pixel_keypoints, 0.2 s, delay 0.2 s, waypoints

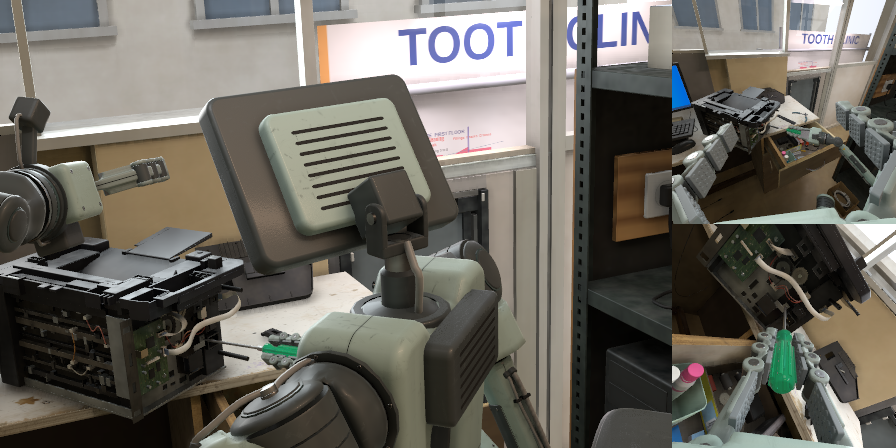R -98 212 1421, -84 0 54, 33 -80 51, 20. L -242 -39 901, 15 -14 98, 94 -27 -19, 116. Camera 1399, -6 -96 -26

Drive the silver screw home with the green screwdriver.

R502689508436687503443683501 L219462500
